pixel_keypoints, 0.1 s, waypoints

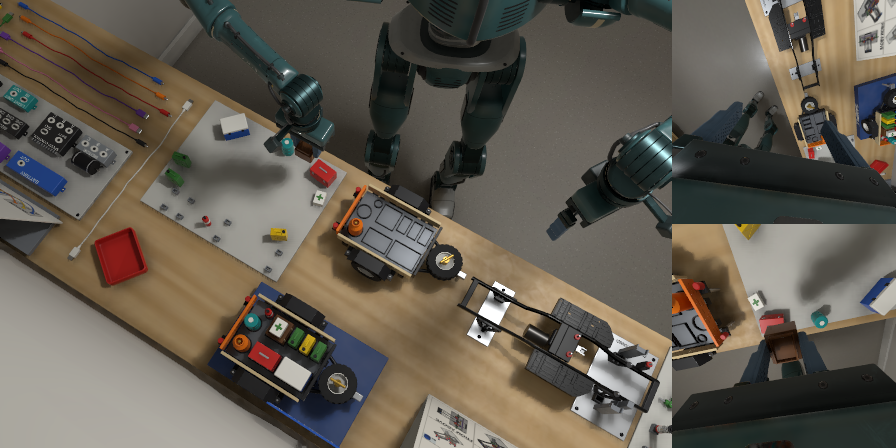R -61 -165 1284, 1 31 95, -86 -48 17, 39. L 396 -13 955, 1 32 95, -89 43 -14, 110. Base. Camera 2172, 0 -32 -95

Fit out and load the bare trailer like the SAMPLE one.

R504378485513423487493407486 L780444500713513500781460500 B500499500
